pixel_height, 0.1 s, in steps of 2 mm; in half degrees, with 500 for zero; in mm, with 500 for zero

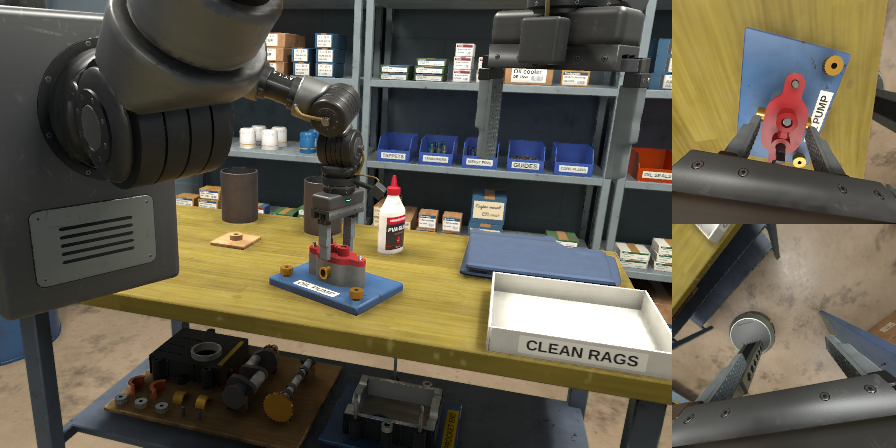R 191 75 502, 0 100 0, 71 0 -71, 110. L 12 367 1082, 0 100 0, -63 0 -77, 62. Camera 1422, 1 28 96, 100 -3 0

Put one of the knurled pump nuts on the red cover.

R546153674 L336234543500500500499
